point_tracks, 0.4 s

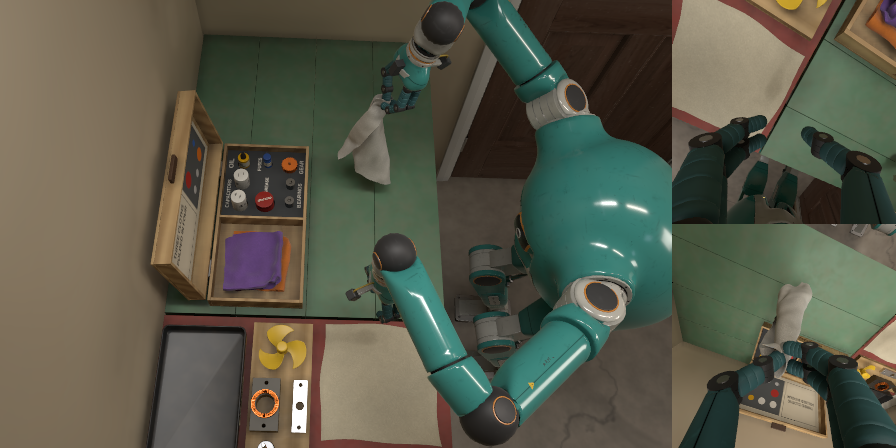R 107 -252 1274, -32 39 86, 38 89 -26, 0, tips 0 -7 143, 12 7 144, -12 8 144. L 89 154 1274, -4 44 90, -41 -83 39, 37, tips 0 28 146, 12 -26 147, -12 -27 146. Base. Camera 2126, 4 -44 -90
0: (412.8, 63.2, 1.171)
1: (385.4, 95.0, 1.277)
2: (389.3, 103.2, 1.272)
3: (0.000, -0.007, 0.143)
4: (0.012, 0.007, 0.144)
5: (-0.012, 0.008, 0.144)
10: (385.8, 277.4, 1.166)
11: (372.9, 286.6, 1.285)
12: (385.1, 311.3, 1.263)
13: (0.000, 0.028, 0.146)
14: (0.012, -0.026, 0.147)
15: (-0.012, -0.027, 0.146)
base: (0.000, 0.000, 0.000)

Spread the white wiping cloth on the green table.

0: (404.8, 86.2, 1.120)
1: (373.2, 116.8, 1.223)
2: (378.2, 125.3, 1.220)
3: (0.000, 0.019, 0.127)
4: (0.012, -0.013, 0.133)
5: (-0.012, -0.012, 0.134)
10: (385.6, 277.5, 1.166)
11: (372.7, 286.6, 1.285)
12: (384.9, 311.3, 1.263)
13: (0.000, 0.027, 0.146)
